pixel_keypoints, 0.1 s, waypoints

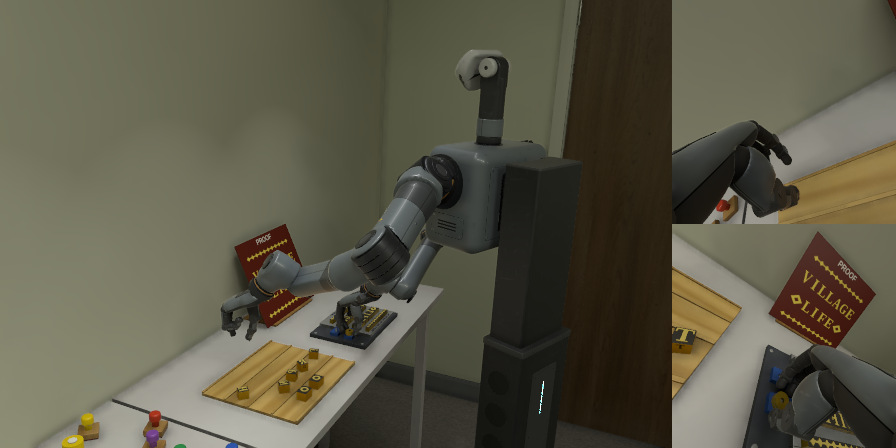R 39 308 1784, -3 96 29, -73 -22 65, 28, tips 17 25 123, 26 69 125, 6 69 125, -13 40 67. L -242 275 1530, -5 96 28, 97 11 -19, 16, tips 16 -24 123, 25 -68 125, 6 -44 75, -13 -40 66. Base. Camera 1613, 2 -96 -27

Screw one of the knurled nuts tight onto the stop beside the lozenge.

R514598501518657504506653496t500500500i500500500m500499500r500500499 L404596500412663500396660501t500500500i500500500m500500500r500500500 B500500500
